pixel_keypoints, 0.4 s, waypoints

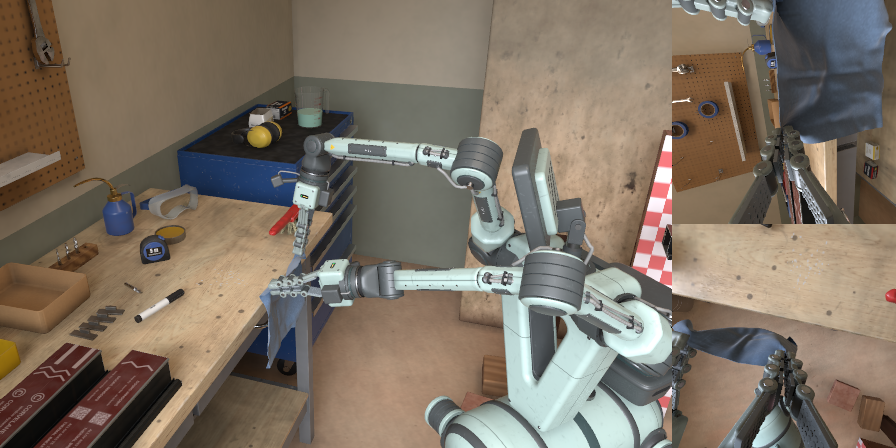R -83 52 1365, -20 91 37, 30 -30 91, 2. L -119 130 1230, -92 9 39, 28 85 44, 1. Camera 926, 0 -90 -44

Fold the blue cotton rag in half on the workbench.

R473461500463534502465531498 L494587500444596499441586501
